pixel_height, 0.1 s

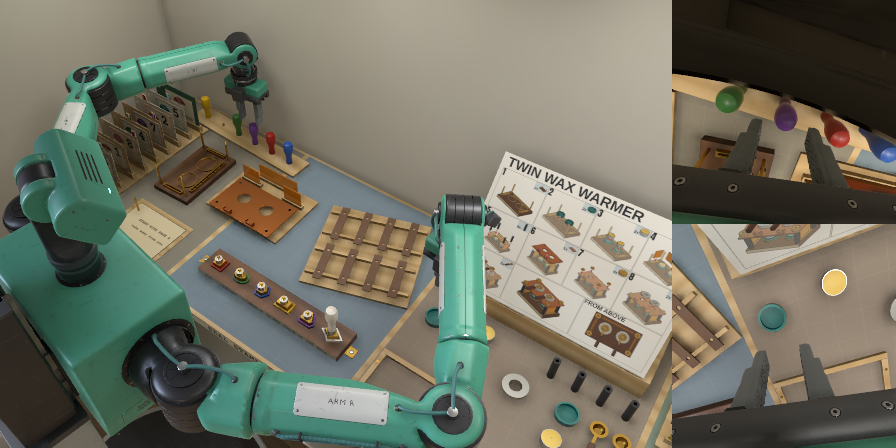R 216 1021 781, 0 100 0, 71 0 -71, 32. L -247 1060 1398, 1 100 1, 86 0 -51, 44. Base. Camera 1166, -1 73 68, 100 1 0

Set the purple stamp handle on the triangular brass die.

R447285145 L251119094 B500500500
